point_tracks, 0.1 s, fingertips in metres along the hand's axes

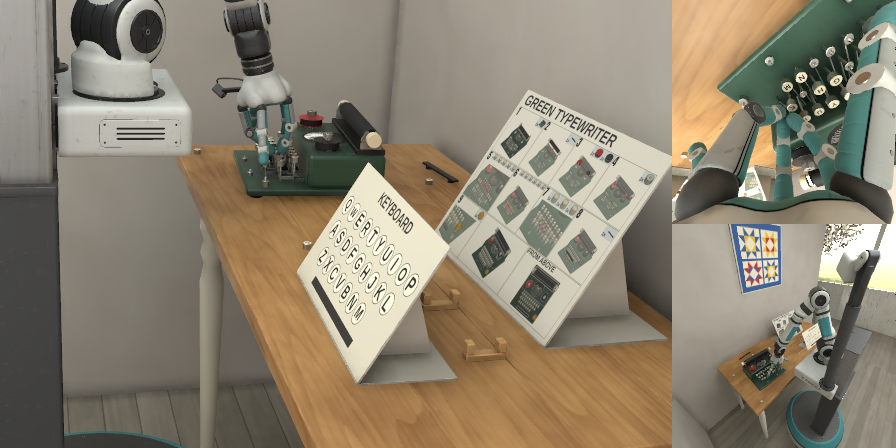R -115 -149 1917, 19 91 37, 96 -24 11, 5, tips 0 -10 146, 110 -36 132, 7 8 147, -7 8 147, -113 -36 130. Base. Camera 580, 7 -94 -33
0: (261.6, 85.3, 1.873)
1: (268.7, 147.0, 1.916)
2: (281.4, 143.9, 1.919)
3 thumb: (0.000, -0.010, 0.146)
4 index: (0.110, -0.036, 0.132)
5 middle: (0.007, 0.008, 0.147)
6 ring: (-0.007, 0.008, 0.147)
7 little: (-0.113, -0.036, 0.130)
base: (0.000, 0.000, 0.000)

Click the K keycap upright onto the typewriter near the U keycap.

0: (261.6, 85.8, 1.875)
1: (269.0, 147.4, 1.917)
2: (281.2, 144.4, 1.920)
3 thumb: (0.000, -0.010, 0.147)
4 index: (0.114, -0.037, 0.128)
5 middle: (0.006, 0.008, 0.147)
6 ring: (-0.005, 0.008, 0.146)
7 little: (-0.113, -0.036, 0.129)
